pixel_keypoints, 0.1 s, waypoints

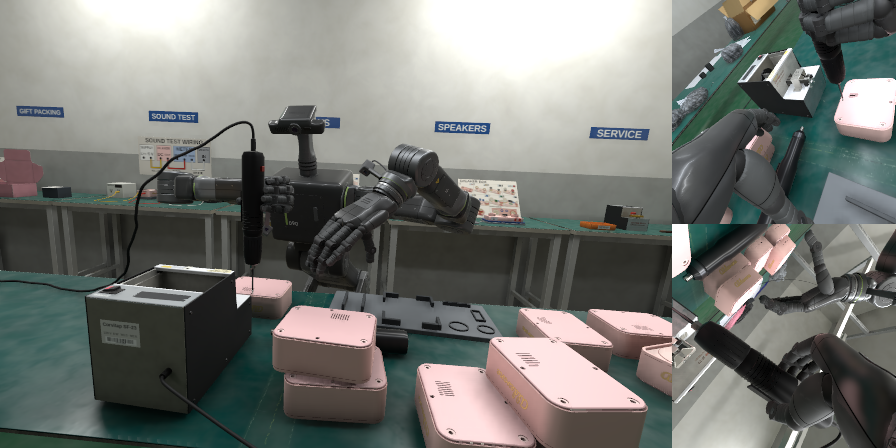R -157 -41 613, -40 9 -91, 91 14 -38, 40, tips 15 20 125, 21 75 126, 4 75 125, -12 75 122, -27 70 109. L 12 70 585, -21 95 24, 78 1 62, 96, tips 15 22 118, 21 -115 119, 4 -116 120, -13 -116 117, -29 -113 96. Base. Camera 303, 5 -98 -17

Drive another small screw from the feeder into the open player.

R451466500409466496427470506t499522494i500487498m500494498r500496500l500500500 L520461500528552499480558501t500498500i500501500m500500500r500500500l500499499 B500500500
